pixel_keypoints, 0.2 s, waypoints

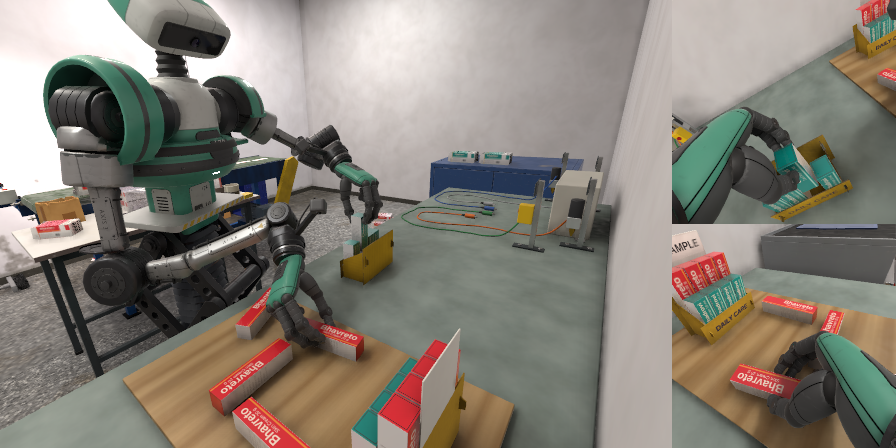R -23 175 533, 60 80 -4, -47 32 -82, 24, tips 16 27 124, 24 66 125, 6 66 124, -10 42 58, -22 40 53. L 55 -14 751, 6 99 11, -78 -2 62, 24, tips 15 -27 124, 24 -67 125, 6 -66 125, -10 -43 56, -22 -41 51. Base. Camera 376, -5 -94 -33

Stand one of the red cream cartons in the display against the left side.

R443573504490651492481668515t499510498i500497499m501499499r500501498l500501498 L521430510518506504528507517t501491498i499503499m500505499r500501501l501500501 B500500500
